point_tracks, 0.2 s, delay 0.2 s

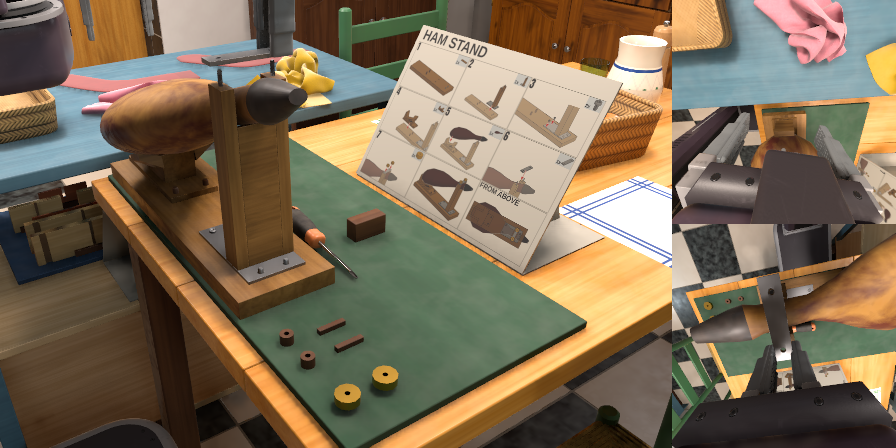R -76 -223 817, -2 88 48, -56 -41 72, 23. L -401 -360 1229, 0 87 49, 94 -16 28, 94. Base. Camera 1310, -1 -87 -50
0: (271.0, -63.1, 0.760)
1: (282.3, 46.0, 0.802)
2: (265.2, 38.7, 0.833)
10: (108.3, -39.4, 1.170)
11: (150.8, 27.0, 1.245)
12: (87.3, 31.9, 1.213)
base: (0.000, 0.000, 0.000)

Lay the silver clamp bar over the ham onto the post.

0: (272.1, -57.3, 0.763)
1: (278.6, 49.0, 0.813)
2: (270.5, 45.5, 0.828)
10: (108.5, -39.3, 1.170)
11: (150.9, 27.0, 1.245)
12: (87.4, 32.0, 1.213)
